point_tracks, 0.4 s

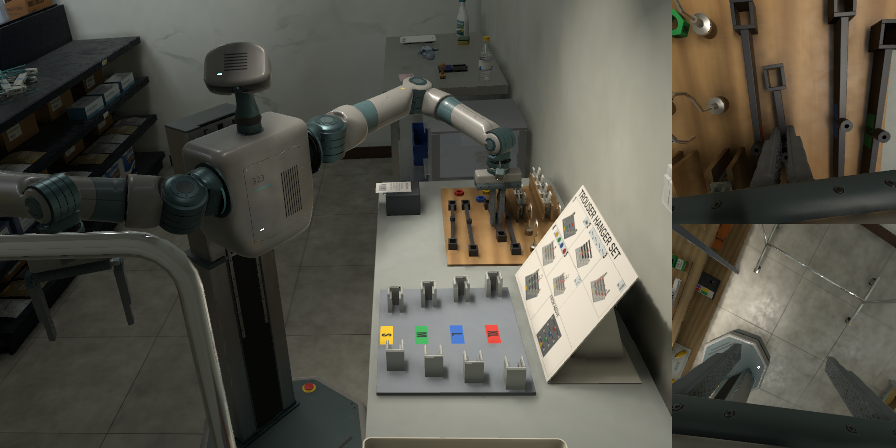R -453 186 1205, 7 88 46, -96 18 -20, 128. L 485 -8 1972, 8 88 47, -100 6 6, 9. Base. Camera 974, -8 -88 -47
0: (73.4, 268.2, 1.149)
1: (131.2, 314.9, 1.220)
2: (48.3, 332.0, 1.190)
10: (496.6, 184.5, 1.916)
11: (490.2, 220.7, 1.973)
12: (499.8, 220.2, 1.971)
base: (0.000, 0.000, 0.000)

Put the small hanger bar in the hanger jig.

0: (73.2, 268.3, 1.149)
1: (131.1, 314.8, 1.220)
2: (48.2, 332.0, 1.191)
10: (496.4, 163.9, 1.878)
11: (491.5, 201.4, 1.934)
12: (498.3, 201.0, 1.933)
